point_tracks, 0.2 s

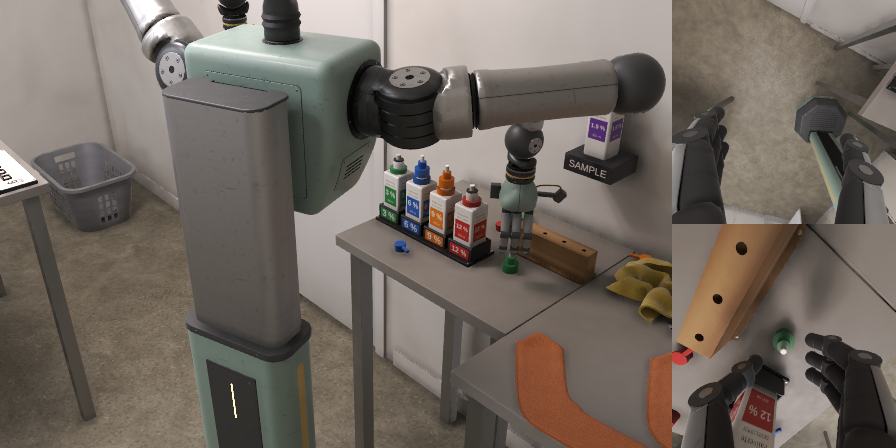R 385 34 1550, 3 88 48, -19 48 -86, 49, tips 0 -34 145, 23 32 146, 0 33 147, -23 32 146. L -241 -351 1814, 3 88 48, 85 23 -47, 126, tips 0 76 145, 23 -74 147, 0 -74 147, -23 -74 147. Base. Camera 1720, -3 -87 -48
0: (517.4, 189.0, 1.492)
1: (511.7, 230.8, 1.580)
2: (512.5, 246.6, 1.521)
3: (0.000, -0.034, 0.145)
4: (0.023, 0.032, 0.146)
5: (0.000, 0.033, 0.147)
6: (-0.023, 0.032, 0.146)
10: (235.6, 38.0, 1.756)
11: (263.3, 89.3, 1.779)
12: (218.1, 81.3, 1.849)
13: (0.000, 0.076, 0.145)
14: (0.023, -0.074, 0.147)
15: (0.000, -0.074, 0.147)
16: (-0.023, -0.074, 0.147)
base: (0.000, 0.000, 0.000)

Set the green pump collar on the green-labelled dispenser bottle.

0: (516.9, 194.0, 1.499)
1: (511.3, 235.4, 1.586)
2: (512.1, 251.1, 1.528)
6: (-0.023, 0.033, 0.147)
10: (235.6, 38.0, 1.756)
11: (263.3, 89.2, 1.779)
12: (218.1, 81.3, 1.849)
